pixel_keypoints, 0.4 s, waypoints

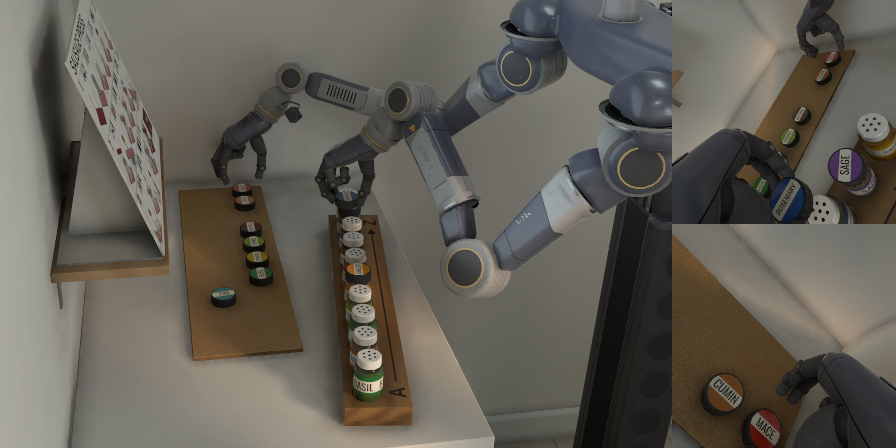R -201 -105 2017, -5 86 51, -95 13 -30, 57, tips 15 11 125, 24 83 126, 6 83 125, -10 40 66, -21 39 59. L 20 -50 1715, -3 88 47, 92 20 -34, 34, tips 14 -21 124, 23 -71 125, 5 -70 125, -10 -43 56, -22 -42 51. Base. Camera 1772, 3 -88 -47

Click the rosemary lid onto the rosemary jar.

R405349500422422499390428500t500500500i500500500m500499500r500500500l500500499 L518383509526476511505469508t504460484i499522493m500520492r500500500l500500500 B500500500
